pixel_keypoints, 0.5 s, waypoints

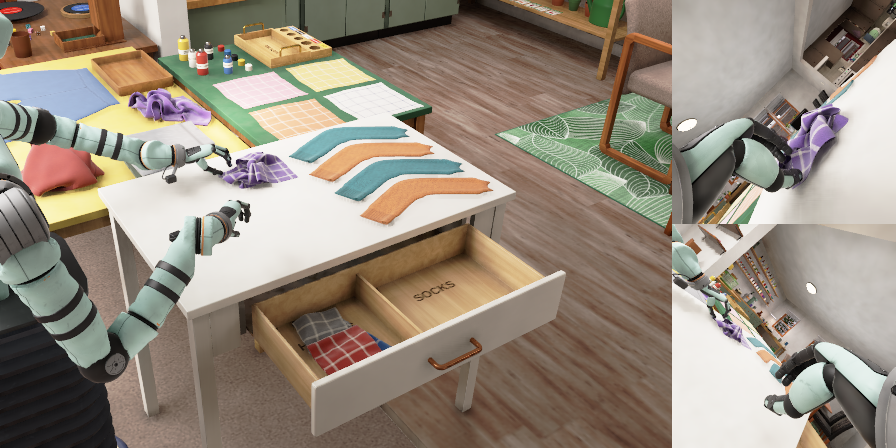R -215 3 1618, 20 39 90, 32 -89 32, 24, tips 13 21 105, 18 58 106, 3 57 105. L -311 -155 2013, 61 50 62, -70 70 13, 21, tips 13 -24 105, 17 -58 106, 3 -57 105. Base. Camera 1853, 2 -84 -55

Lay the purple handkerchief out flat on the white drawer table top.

R385467500401512501407490500t500499500i500500500m500500500 L339386487364434487377414486t500512501m500500500 B500500500
